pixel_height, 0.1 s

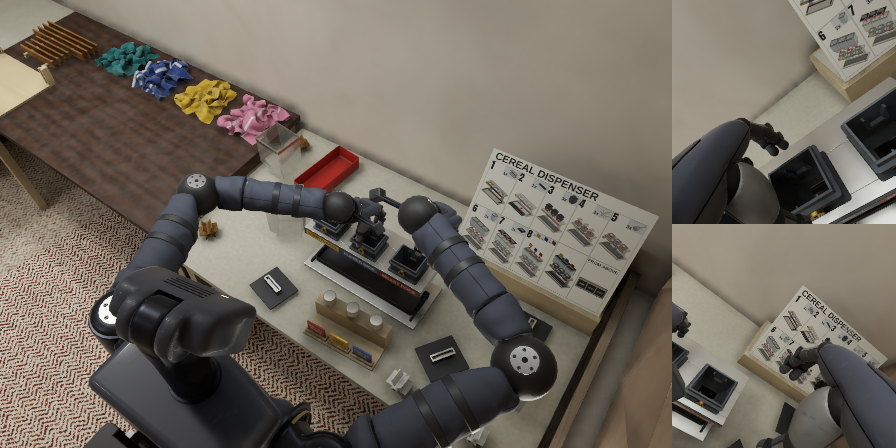R 161 935 698, -1 100 1, 59 0 80, 76, tips 15 1 124, 24 92 125, 6 92 125, -10 40 66, -21 39 59. L 33 1100 847, 0 100 1, -59 0 -80, 77, tips 15 -1 124, 24 -92 126, 6 -93 126, -10 -42 64, -22 -40 58. Base. Camera 1337, -4 78 62, 100 5 0

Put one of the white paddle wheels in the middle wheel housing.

R429237402500500500501t500500500i500501500m500500500r500500500l501500500 L368220282500500500499t500500500i500500500m500500500r500501501l500500501 B500500500
